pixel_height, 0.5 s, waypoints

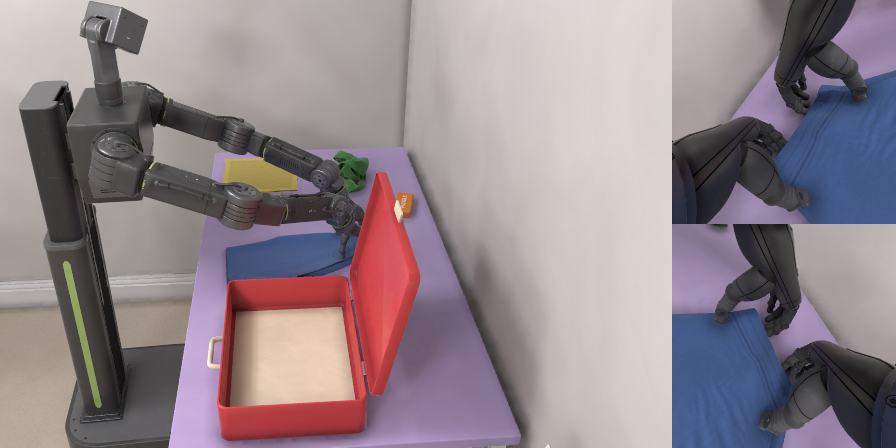R 54 1082 1678, -8 100 -4, 84 8 53, 60, tips 12 3 105, 18 76 106, 3 76 105, -11 76 102, -23 76 91. L 47 1081 1775, -8 100 2, -96 -9 27, 60, tips 12 -3 105, 18 -75 105, 3 -75 106, -11 -76 102, -22 -75 92. Base. Camera 1097, 0 51 86, 100 0 0

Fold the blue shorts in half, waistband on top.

R353253013500500500499t500500500i500500500m500500501r500499500l500501500 L349235011500500498499t500499500i500500500m500500500r500501500l499497499 B500500500
